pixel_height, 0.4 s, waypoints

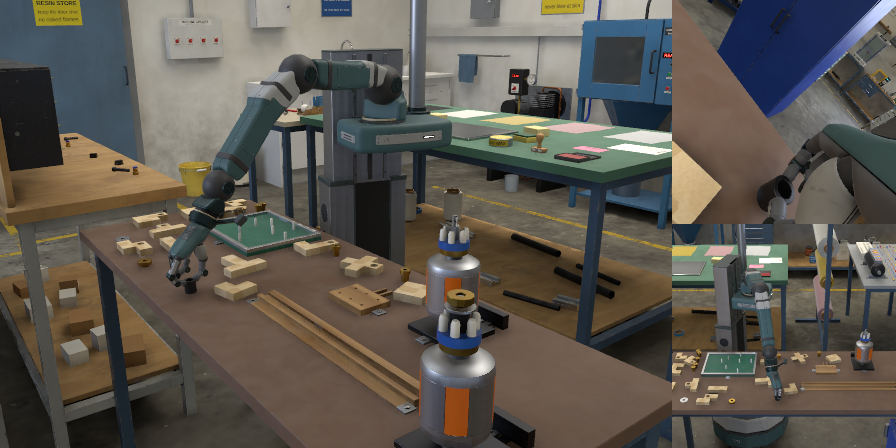R -345 550 1340, -1 100 1, -66 0 -75, 11, tips 18 28 106, 17 65 108, 6 44 66. Base. Camera 569, -1 29 96, 100 2 0

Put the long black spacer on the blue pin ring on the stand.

R202265068500493500489t500505498i501492497m500500497
